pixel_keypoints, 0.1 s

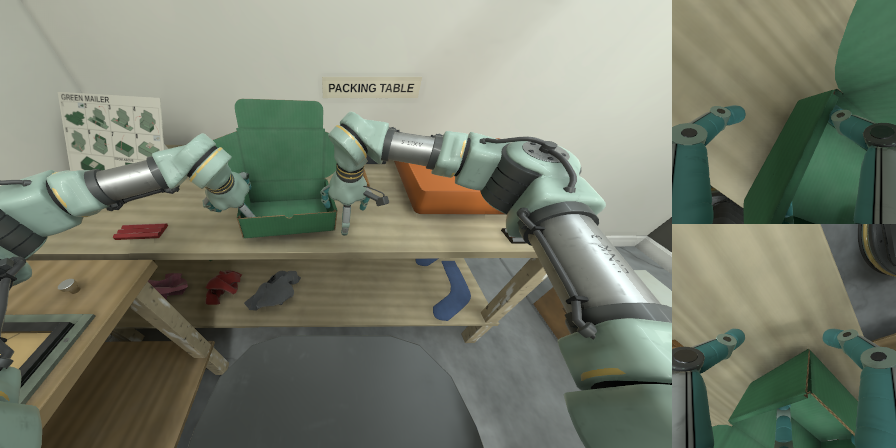R 25 -29 618, -3 55 83, -89 37 -28, 97, tips 0 -56 147, 49 28 146, -49 28 146. L -268 -54 625, -14 24 96, 28 -92 27, 96, tips 0 57 147, 48 -28 146, -49 -28 147. Base. Head 0 42. Camera 457, 0 -74 -67

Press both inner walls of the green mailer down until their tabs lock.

R511439498525475492492495503t500499500i500500500m511487499 L387444508409445505395496509t500498500i500500500m500500500 B500500500 E501500
